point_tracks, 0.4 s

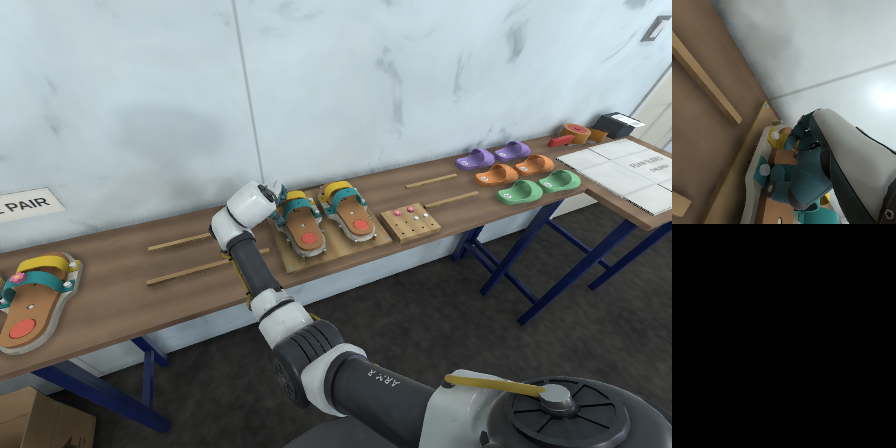R -155 -33 778, 33 40 85, -41 -76 51, 13, tips 20 26 109, 17 65 108, 7 44 74, -10 40 66, -22 39 60. Base. Head -30 40. Camera 583, 5 -71 -71
0: (254.0, 189.3, 0.676)
1: (281.0, 215.5, 0.770)
2: (277.3, 206.7, 0.787)
3: (0.020, 0.026, 0.109)
4: (0.017, 0.065, 0.108)
5: (0.007, 0.044, 0.074)
6: (-0.010, 0.040, 0.066)
7: (-0.022, 0.039, 0.060)
base: (0.000, 0.000, 0.000)
head: (-0.518, 0.698)

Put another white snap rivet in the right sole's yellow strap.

0: (253.4, 181.1, 0.659)
1: (281.0, 208.7, 0.754)
2: (277.4, 200.2, 0.770)
3: (0.018, 0.027, 0.107)
4: (0.017, 0.067, 0.108)
7: (-0.021, 0.039, 0.059)
head: (-0.515, 0.699)
